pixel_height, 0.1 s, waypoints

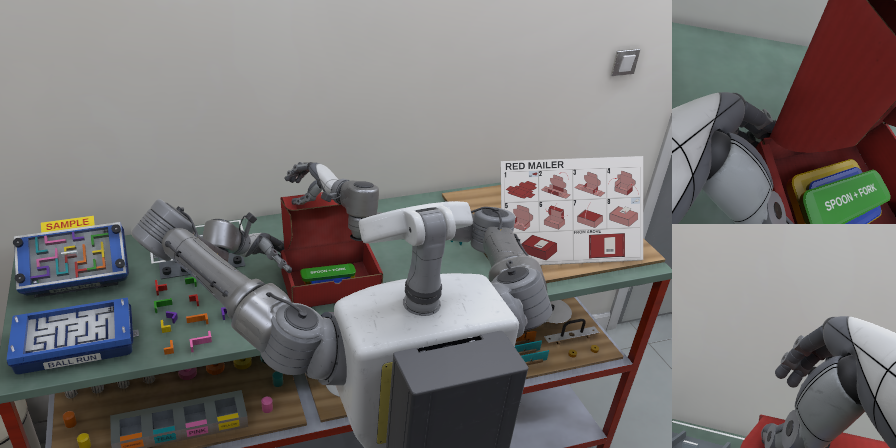R -101 1010 1614, -73 63 27, -18 -56 81, 49, tips 13 18 134, 25 84 136, 7 83 135, -11 84 131. L -112 1200 1552, 83 54 -16, 3 -33 -94, 102, tips 9 10 132, 25 -109 136, 7 -109 135, -11 -109 131. Base. Camera 1274, 1 57 82, 100 -1 0

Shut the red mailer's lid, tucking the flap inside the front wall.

R296200254500500500485t501513499i500492499m500496499r500498500 L289261066504500501485t501491502i500501500m500500500r500500500 B500500500
